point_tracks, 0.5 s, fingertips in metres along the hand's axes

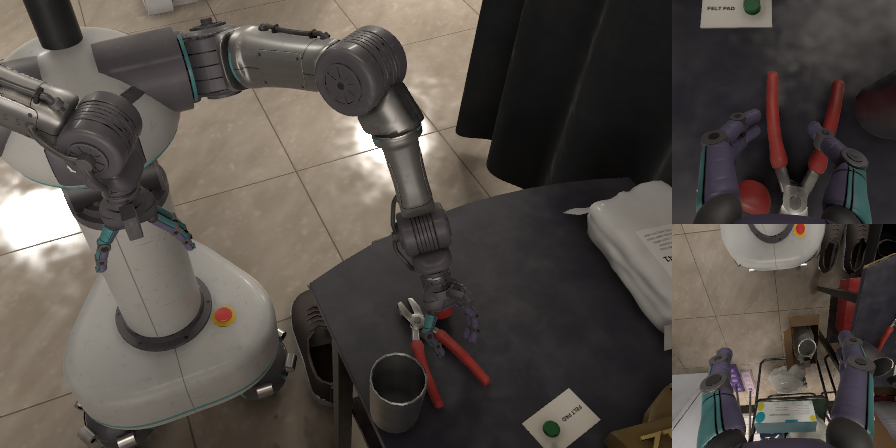R -216 31 706, 1 66 75, 93 -29 24, 83, tips 0 -50 96, 8 49 97, -8 49 97. L 165 163 864, 29 91 28, -88 37 -29, 38, tips 0 25 96, 8 -24 97, -8 -25 97. Camera 1297, -1 -66 -75
0: (115.3, 174.4, 0.615)
1: (97.7, 264.5, 0.693)
2: (189.0, 237.2, 0.718)
3 thumb: (0.000, -0.050, 0.096)
4 index: (0.008, 0.049, 0.097)
5 middle: (-0.008, 0.049, 0.097)
10: (432.3, 263.5, 0.830)
11: (436.5, 349.9, 0.856)
12: (471.0, 332.0, 0.873)
13 thumb: (0.000, 0.025, 0.096)
14 index: (0.008, -0.024, 0.097)
15 middle: (-0.008, -0.025, 0.097)

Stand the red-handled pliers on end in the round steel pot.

0: (115.5, 174.3, 0.616)
1: (97.9, 264.4, 0.693)
2: (189.1, 237.1, 0.718)
10: (452.5, 284.8, 0.767)
11: (417.4, 359.8, 0.832)
12: (479.0, 331.5, 0.859)
13 thumb: (0.000, 0.046, 0.096)
14 index: (0.008, -0.046, 0.097)
15 middle: (-0.008, -0.046, 0.097)
